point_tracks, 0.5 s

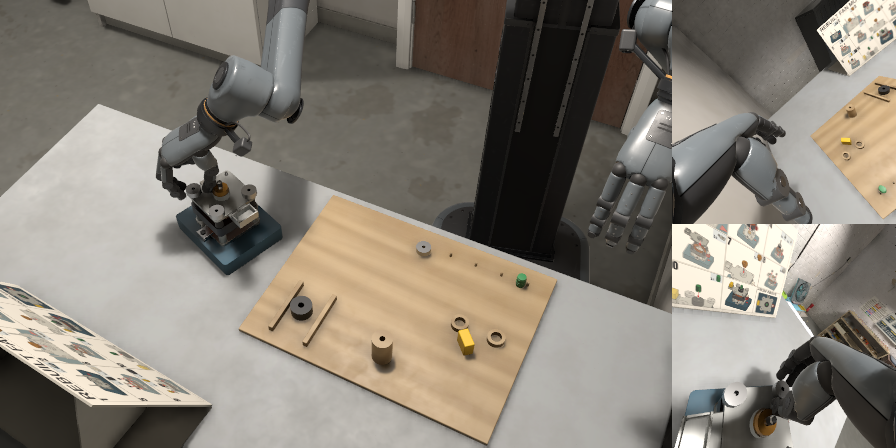R -237 -61 1257, 3 63 77, -100 9 -4, 26, tips 15 25 124, 25 67 125, 6 67 124, -13 40 63. L 358 -28 946, 3 64 77, 55 -65 52, 96, tips 17 13 122, 29 -106 123, 6 -107 125, -18 -107 121. Base. Camera 1038, -3 -64 -77
0: (178.2, 134.2, 1.164)
1: (205.8, 185.3, 1.258)
2: (178.2, 187.7, 1.256)
3: (0.015, 0.025, 0.124)
4: (0.025, 0.067, 0.125)
5: (0.006, 0.067, 0.124)
6: (-0.013, 0.040, 0.063)
10: (649.2, 129.8, 0.854)
11: (637.8, 171.6, 0.976)
12: (604.4, 230.8, 0.916)
13: (0.017, 0.013, 0.122)
14: (0.029, -0.106, 0.123)
15: (0.006, -0.107, 0.125)
16: (-0.018, -0.107, 0.121)
base: (0.000, 0.000, 0.000)

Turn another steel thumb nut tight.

0: (177.6, 133.5, 1.162)
1: (201.9, 177.8, 1.266)
2: (181.0, 193.5, 1.245)
3: (0.017, 0.026, 0.123)
5: (0.006, 0.068, 0.125)
6: (-0.013, 0.040, 0.067)
10: (649.2, 129.3, 0.854)
11: (637.7, 171.2, 0.976)
12: (604.4, 230.4, 0.916)
